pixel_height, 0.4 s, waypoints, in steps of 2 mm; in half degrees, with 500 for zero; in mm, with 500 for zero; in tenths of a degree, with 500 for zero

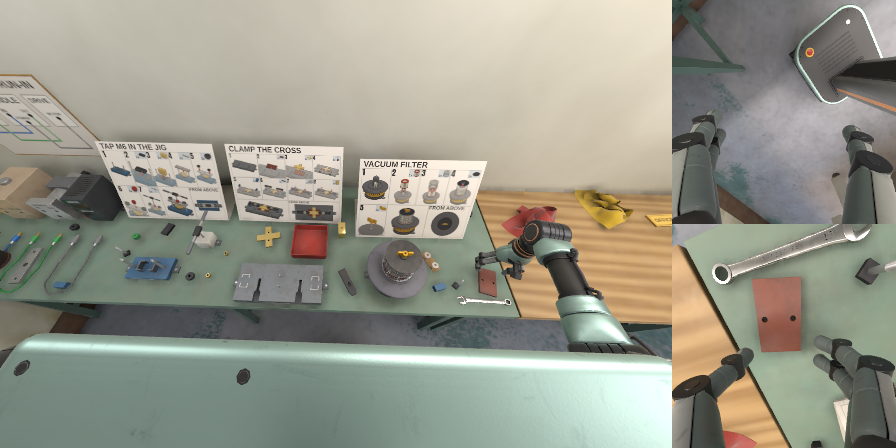R 537 732 285, 0 100 0, -95 0 30, 66, tips 0 -43 145, 12 41 146, -12 41 146. L -329 776 -2, 0 100 0, 75 0 -67, 126, tips 0 75 145, 12 -74 147, -12 -74 147. Base. Camera 1638, 0 84 54, 100 0 0

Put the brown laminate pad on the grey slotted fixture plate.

R491268451500500500499t500501500i500500500m500500500 L222367431 B500500500
